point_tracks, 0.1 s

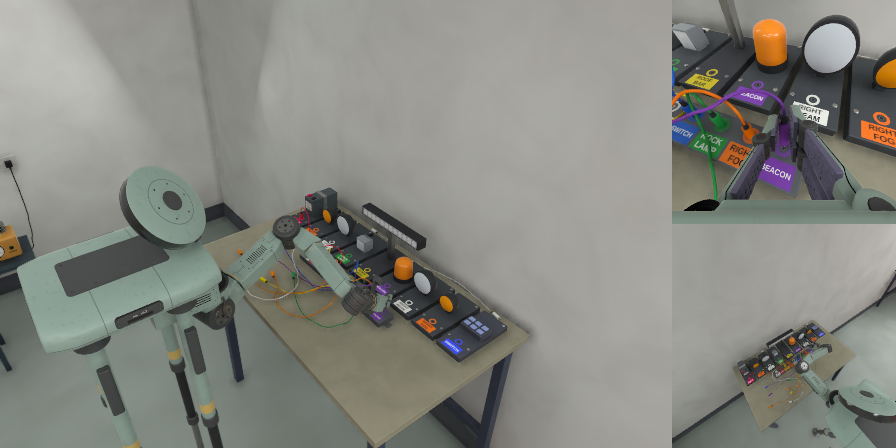R 175 270 1825, 46 11 88, 83 30 -47, 12. Base. Camera 1301, -1 -84 -55
0: (370.4, 299.3, 1.719)
1: (379.9, 296.8, 1.833)
2: (387.8, 300.1, 1.818)
base: (0.000, 0.000, 0.000)

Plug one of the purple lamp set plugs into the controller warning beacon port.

0: (370.8, 299.7, 1.722)
1: (381.7, 297.7, 1.833)
2: (386.7, 299.8, 1.823)
